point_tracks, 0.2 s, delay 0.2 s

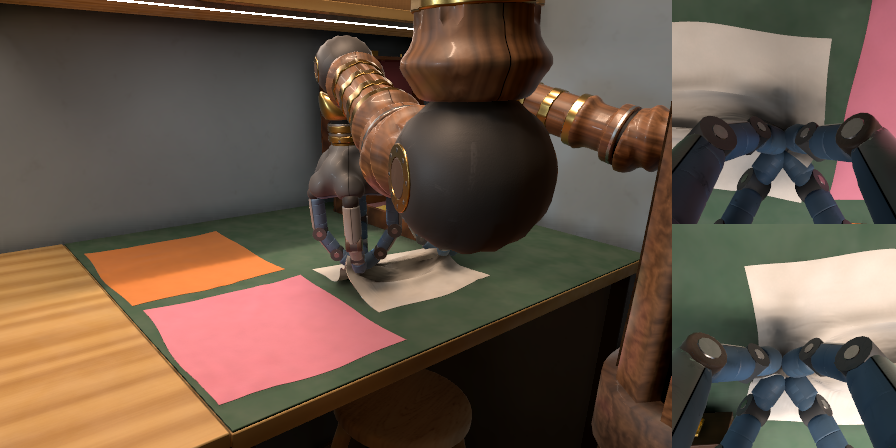R 183 39 927, -5 98 19, -99 -7 11, 10, tips 0 -16 175, 12 -1 173, 0 14 175, -12 1 174. L 36 55 815, 9 95 30, -12 31 -94, 4, tips 0 13 176, 10 1 174, 1 -11 174, -11 -2 175. Base. Camera 324, 3 -96 -28
0: (447.3, 176.4, 0.904)
1: (450.2, 246.5, 0.925)
2: (432.3, 245.2, 0.929)
3: (0.000, -0.016, 0.175)
4: (0.012, -0.001, 0.173)
5: (0.000, 0.014, 0.175)
6: (-0.012, 0.001, 0.174)
10: (352.6, 182.1, 0.779)
11: (358.3, 262.2, 0.803)
12: (359.5, 256.1, 0.827)
13: (0.000, 0.013, 0.176)
14: (0.010, 0.001, 0.174)
15: (0.001, -0.011, 0.174)
16: (-0.011, -0.002, 0.175)
base: (0.000, 0.000, 0.000)

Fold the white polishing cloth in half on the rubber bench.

0: (447.4, 171.5, 0.901)
1: (447.2, 241.6, 0.923)
2: (435.4, 240.8, 0.925)
3: (0.000, -0.013, 0.174)
4: (0.009, 0.000, 0.172)
5: (0.000, 0.008, 0.172)
6: (-0.010, 0.000, 0.173)
10: (352.6, 182.1, 0.779)
11: (358.4, 261.6, 0.805)
12: (359.4, 256.7, 0.824)
13: (0.000, 0.010, 0.174)
14: (0.007, 0.000, 0.172)
15: (0.000, -0.008, 0.173)
16: (-0.006, 0.000, 0.171)
